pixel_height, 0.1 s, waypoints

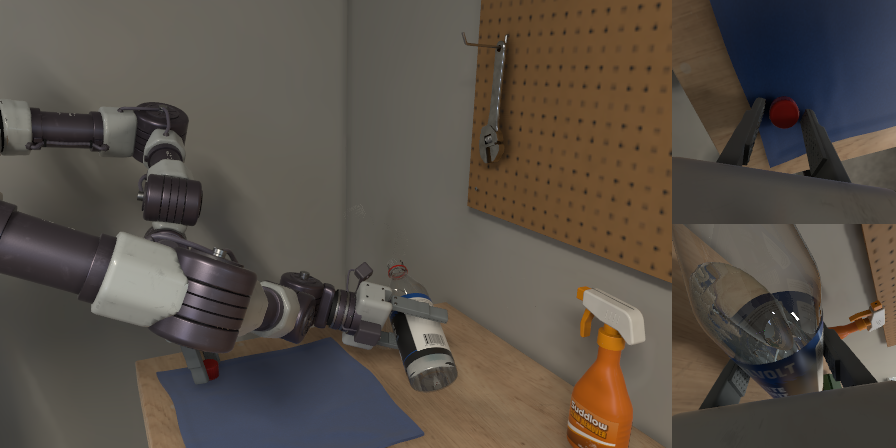R 159 423 838, 96 26 4, 26 -88 -40, 71. L -214 505 853, 24 97 -1, -12 2 -99, 47. Camera 517, 0 28 96, 100 0 0

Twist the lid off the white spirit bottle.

R433331094496500499496 L207371013500501500500
